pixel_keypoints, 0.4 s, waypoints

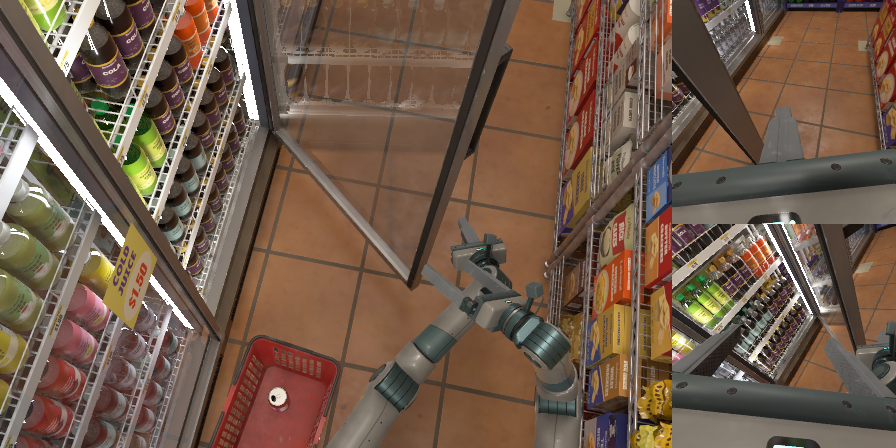R 240 97 1392, -58 -50 64, 75 -2 66, 128. L 339 -1 1763, -11 -55 83, 99 -16 3, 0. Camera 2247, 0 -40 -91

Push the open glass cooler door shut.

R653616500589570500633563500 L628506514619468513611470513
